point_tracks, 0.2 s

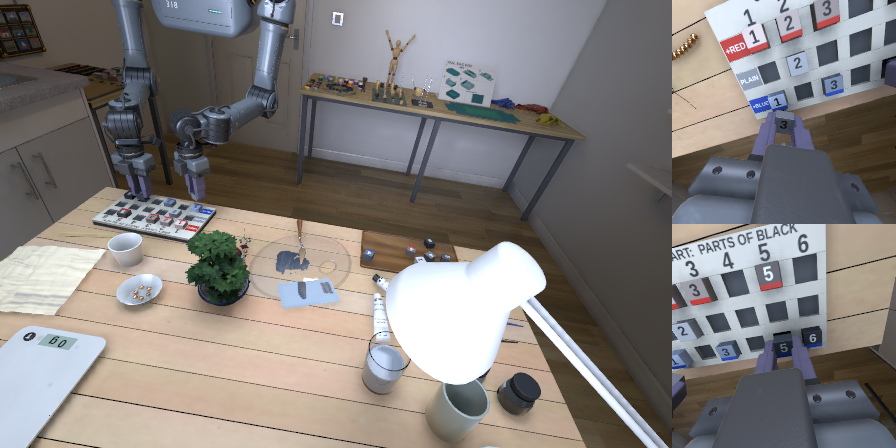R -594 -100 960, -13 80 59, -98 -19 4, 24. L -424 -98 955, -13 79 60, -80 -44 41, 24. Base. Camera 616, 13 -79 -59
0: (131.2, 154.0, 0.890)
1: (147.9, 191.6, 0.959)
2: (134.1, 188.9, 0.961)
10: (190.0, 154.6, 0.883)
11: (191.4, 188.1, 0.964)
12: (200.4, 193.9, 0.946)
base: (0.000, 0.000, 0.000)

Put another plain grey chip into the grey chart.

0: (132.0, 155.7, 0.893)
1: (144.8, 192.4, 0.963)
2: (138.5, 191.1, 0.964)
10: (189.9, 154.6, 0.883)
11: (193.8, 189.7, 0.959)
12: (197.8, 192.3, 0.950)
